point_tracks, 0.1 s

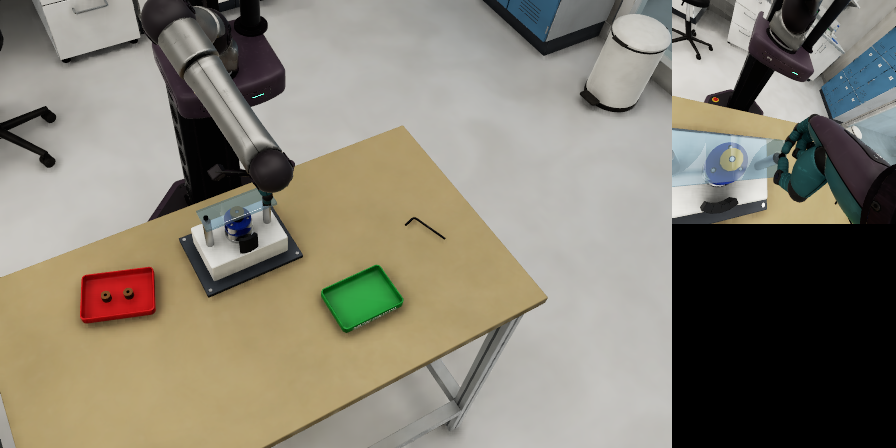R -145 -62 1408, -6 60 80, -3 -80 60, 0, tips 17 35 106, 18 56 109, 7 43 74, -10 40 66, -21 39 60. Base. Camera 1255, 5 -60 -80
0: (265.0, 155.6, 1.312)
1: (266.3, 197.6, 1.402)
2: (266.6, 190.3, 1.414)
3: (0.017, 0.035, 0.106)
4: (0.018, 0.056, 0.109)
5: (0.007, 0.043, 0.074)
6: (-0.010, 0.040, 0.066)
7: (-0.021, 0.039, 0.060)
base: (0.000, 0.000, 0.000)

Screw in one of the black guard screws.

0: (265.0, 155.9, 1.312)
1: (266.1, 197.9, 1.402)
2: (266.7, 190.5, 1.414)
3: (0.018, 0.037, 0.104)
4: (0.019, 0.053, 0.105)
5: (0.007, 0.043, 0.072)
6: (-0.010, 0.040, 0.064)
7: (-0.021, 0.039, 0.058)
